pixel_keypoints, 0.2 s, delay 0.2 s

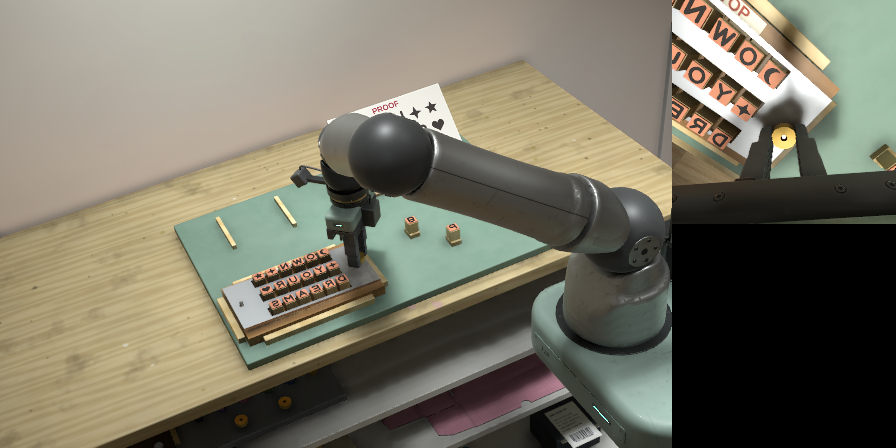R 36 51 1641, 12 78 61, 35 -61 71, 22. Base. Camera 1107, -12 -78 -61

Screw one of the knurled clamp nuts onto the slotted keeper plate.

R513460500513552504527536497 B500500500
